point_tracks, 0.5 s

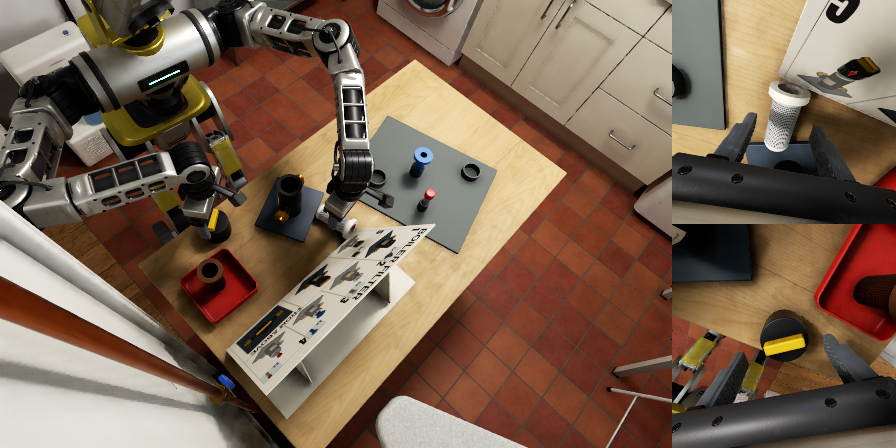R -281 -22 951, -9 43 90, -13 89 -44, 90. L 13 -25 1002, -12 41 90, -57 72 -40, 64. Base. Camera 1819, 9 -43 -90
0: (199.5, 186.3, 0.843)
1: (216.3, 192.5, 0.975)
2: (203.9, 235.4, 0.926)
10: (347.9, 188.1, 0.894)
11: (330.3, 225.3, 0.985)
12: (350.1, 200.2, 1.019)
base: (0.000, 0.000, 0.000)

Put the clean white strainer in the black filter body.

0: (199.5, 186.4, 0.842)
1: (216.3, 192.5, 0.974)
2: (203.8, 235.5, 0.926)
10: (345.3, 197.3, 0.930)
11: (328.6, 232.4, 1.022)
12: (347.7, 207.9, 1.056)
